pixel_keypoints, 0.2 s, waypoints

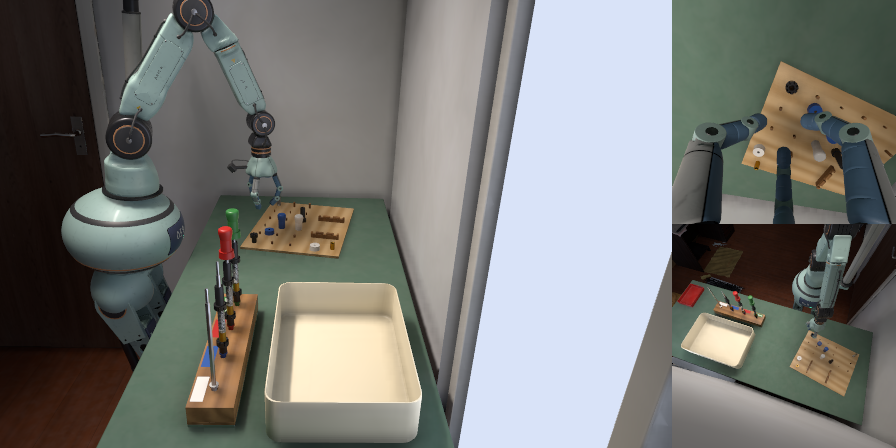R -232 -71 1652, -3 92 39, 26 -37 89, 45, tips 0 -31 146, 27 15 146, -26 15 146. Base. Camera 776, 3 -91 -41

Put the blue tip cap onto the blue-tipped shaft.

R428419530425478528433466532t500500500i500500499m500500500
